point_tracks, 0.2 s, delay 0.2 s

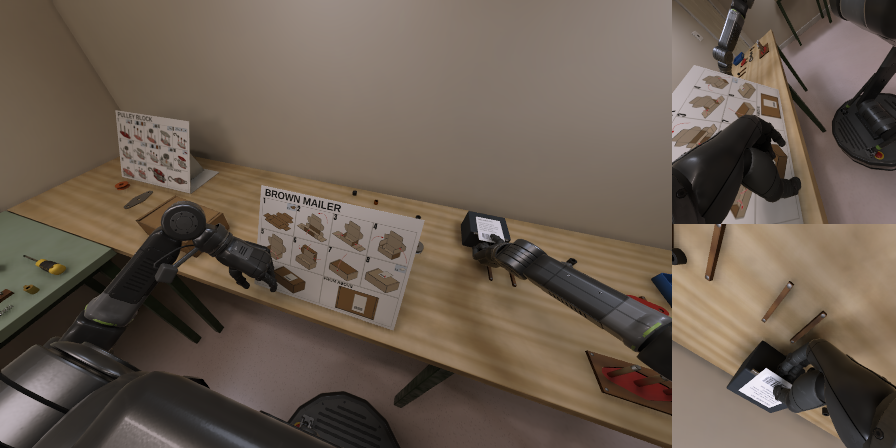R 495 51 713, 33 -58 74, -3 78 62, 4, tips 15 36 124, 24 55 125, 6 56 125, -10 40 66, -21 39 60. L -186 151 543, 0 71 70, -99 -10 10, 34, tips 15 -13 124, 15 -80 125, 6 -43 74, -10 -40 66, -22 -39 60. Base. Head 18 44. Camera 612, 0 -71 -70
0: (498.4, 266.5, 0.624)
1: (492.4, 236.3, 0.705)
2: (488.8, 241.9, 0.720)
3: (0.015, 0.036, 0.124)
4: (0.024, 0.055, 0.125)
5: (0.006, 0.056, 0.125)
6: (-0.010, 0.040, 0.066)
7: (-0.021, 0.039, 0.060)
10: (244.2, 255.3, 0.458)
11: (247.8, 284.1, 0.545)
12: (269.0, 286.9, 0.540)
13: (0.015, -0.013, 0.124)
14: (0.015, -0.080, 0.125)
15: (0.006, -0.043, 0.074)
16: (-0.010, -0.040, 0.066)
17: (-0.022, -0.039, 0.060)
base: (0.000, 0.000, 0.000)
head: (0.317, 0.775)

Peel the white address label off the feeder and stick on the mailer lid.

0: (498.4, 266.5, 0.624)
1: (492.0, 236.8, 0.707)
2: (489.1, 241.4, 0.719)
3: (0.015, 0.039, 0.123)
4: (0.024, 0.051, 0.125)
5: (0.006, 0.053, 0.124)
10: (244.1, 255.4, 0.458)
11: (247.8, 284.1, 0.545)
12: (268.9, 286.9, 0.540)
13: (0.015, -0.013, 0.125)
16: (-0.010, -0.040, 0.067)
17: (-0.021, -0.040, 0.059)
